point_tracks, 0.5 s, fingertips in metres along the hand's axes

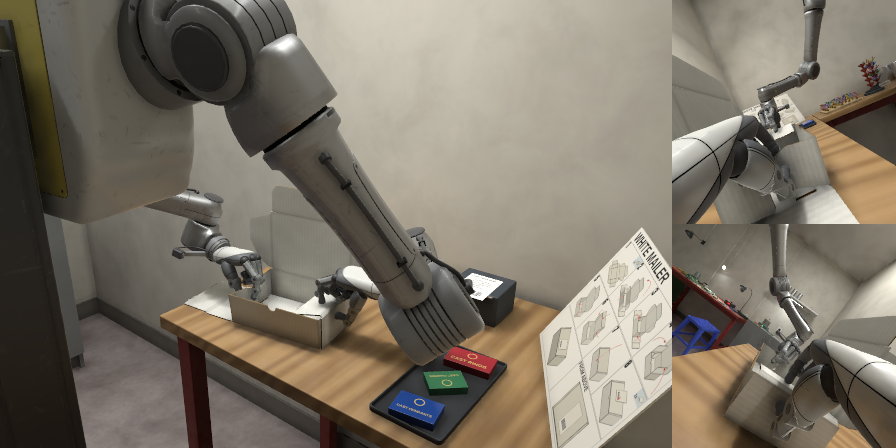R -11 182 1133, -47 68 56, -71 -67 23, 15, tips 17 32 121, 17 79 124, 7 47 75, -11 44 67. L -192 170 1230, 36 91 -18, -74 40 54, 0, tips 19 -47 119, 19 -63 127, 7 -48 67, -12 -47 59. Base. Camera 618, 1 -94 -34
0: (358.2, 273.8, 1.066)
1: (335.6, 316.2, 1.129)
2: (323.9, 304.5, 1.137)
3 thumb: (0.017, 0.032, 0.121)
4 index: (0.017, 0.079, 0.124)
5 middle: (0.007, 0.047, 0.075)
6 ring: (-0.011, 0.044, 0.067)
10: (232.9, 249.1, 1.253)
11: (247.3, 299.5, 1.236)
12: (253.0, 296.6, 1.225)
13 thumb: (0.019, -0.047, 0.119)
14 index: (0.019, -0.063, 0.127)
15 middle: (0.007, -0.048, 0.067)
16 ring: (-0.012, -0.047, 0.059)
base: (0.000, 0.000, 0.000)

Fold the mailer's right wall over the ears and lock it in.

0: (346.0, 267.4, 1.078)
1: (331.5, 314.6, 1.134)
2: (323.3, 308.7, 1.141)
3 thumb: (0.017, 0.036, 0.121)
4 index: (0.017, 0.080, 0.125)
5 middle: (0.007, 0.047, 0.076)
6 ring: (-0.011, 0.044, 0.068)
10: (233.2, 253.2, 1.256)
11: (247.0, 303.6, 1.236)
12: (252.9, 300.6, 1.226)
13 thumb: (0.022, -0.067, 0.110)
14 index: (0.025, -0.035, 0.107)
15 middle: (0.007, -0.048, 0.068)
16 ring: (-0.012, -0.047, 0.060)
